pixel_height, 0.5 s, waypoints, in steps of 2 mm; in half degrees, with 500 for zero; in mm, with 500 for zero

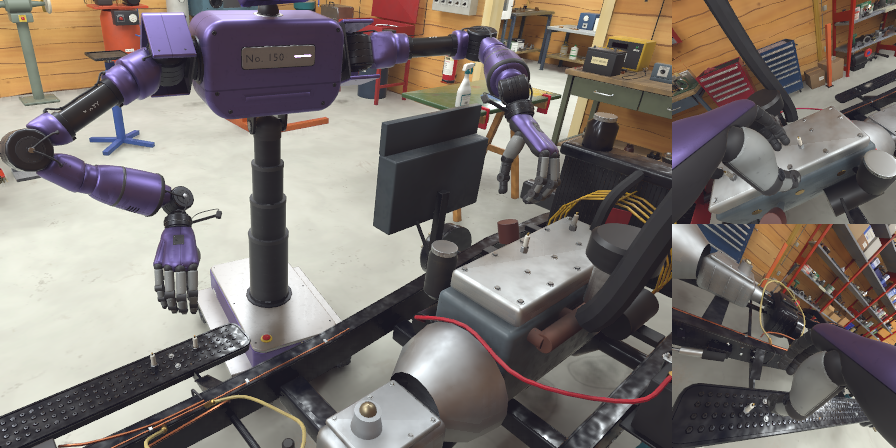R -426 1033 1354, 4 98 -20, 21 -21 -96, 66, tips 26 36 217, 37 128 220, 7 128 219, -22 128 213, -48 132 191. L 600 648 1470, -22 95 -22, -62 3 78, 66, tips 26 -36 218, 37 -128 219, 7 -128 219, -22 -129 213, -48 -132 191. Camera 1677, 2 47 88, 100 -5 0

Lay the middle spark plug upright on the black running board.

done
